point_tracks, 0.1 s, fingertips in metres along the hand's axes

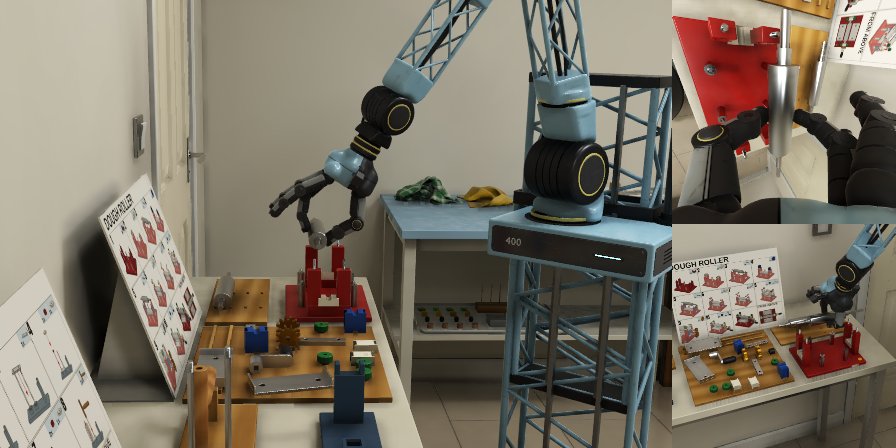R -38 8 1742, -51 85 15, -86 -49 -16, 29, tips 0 -31 175, 30 94 176, 0 21 177, -30 95 177. Base. Camera 1404, 2 -98 -21
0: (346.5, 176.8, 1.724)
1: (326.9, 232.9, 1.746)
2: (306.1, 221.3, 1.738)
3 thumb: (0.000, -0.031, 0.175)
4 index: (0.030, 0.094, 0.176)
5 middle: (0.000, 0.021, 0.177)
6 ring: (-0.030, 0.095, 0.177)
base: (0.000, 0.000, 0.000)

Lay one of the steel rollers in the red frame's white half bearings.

0: (352.4, 178.3, 1.725)
1: (328.9, 232.3, 1.746)
2: (314.5, 224.0, 1.740)
3 thumb: (0.000, -0.008, 0.166)
5 middle: (0.000, -0.009, 0.163)
6 ring: (-0.030, 0.094, 0.177)
